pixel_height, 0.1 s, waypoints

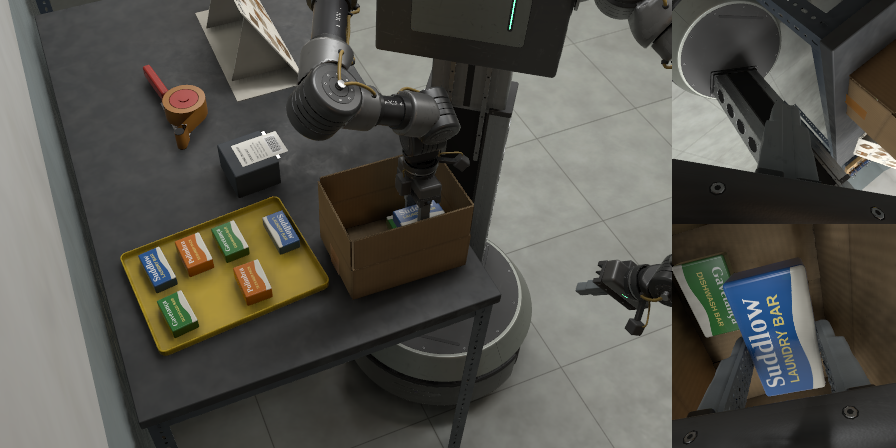R 142 1264 1079, -1 99 -11, 35 -10 -93, 50. L 468 1315 925, -54 72 43, -75 -64 15, 0. Base. Camera 1397, -1 77 64, 100 2 0

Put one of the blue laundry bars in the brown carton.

R416236067500500501492 L584287083500500500500 B500500500
